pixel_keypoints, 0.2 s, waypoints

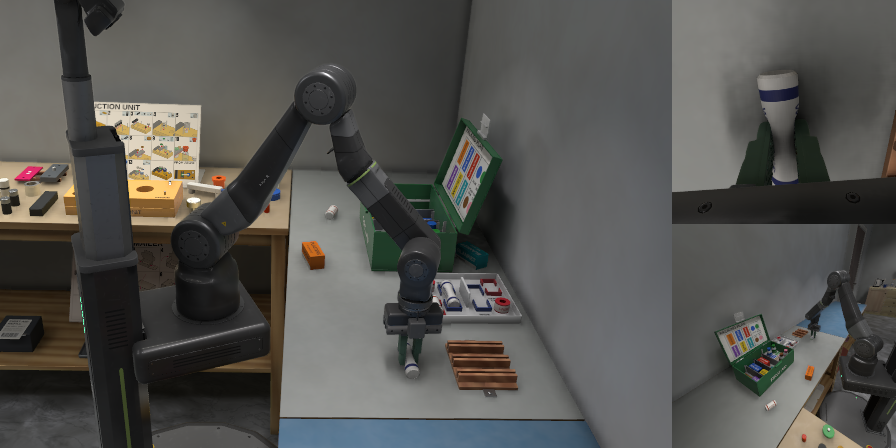R 150 277 1388, -5 91 42, 99 0 12, 16. Base. Camera 1642, 4 -91 -42

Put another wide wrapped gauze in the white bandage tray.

R581599498569674499583673498
